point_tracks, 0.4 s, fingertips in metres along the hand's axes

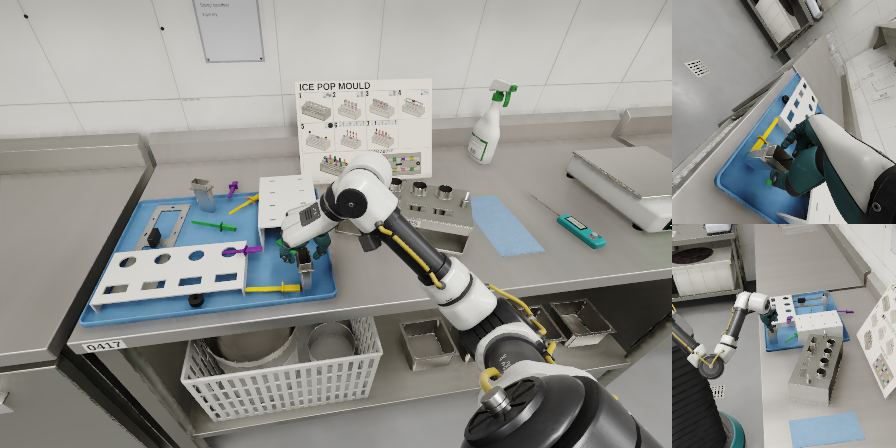R -64 65 650, -7 58 81, -97 13 -18, 22, tips 15 22 124, 15 72 125, 6 44 74, -10 40 66, -21 39 59. Base. Head -38 39. Camera 1468, 2 -76 -65
0: (302.6, 220.7, 0.552)
1: (313.3, 254.1, 0.654)
2: (292.6, 257.3, 0.646)
3 thumb: (0.015, 0.022, 0.124)
4 index: (0.015, 0.072, 0.125)
5 middle: (0.006, 0.044, 0.074)
6 ring: (-0.010, 0.040, 0.066)
7 little: (-0.021, 0.039, 0.059)
base: (0.000, 0.000, 0.000)
head: (-0.672, 0.677)

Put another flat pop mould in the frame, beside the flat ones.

0: (302.3, 220.4, 0.552)
1: (311.2, 254.1, 0.653)
2: (294.3, 256.7, 0.647)
3 thumb: (0.015, 0.027, 0.124)
4 index: (0.015, 0.067, 0.125)
base: (0.000, 0.000, 0.001)
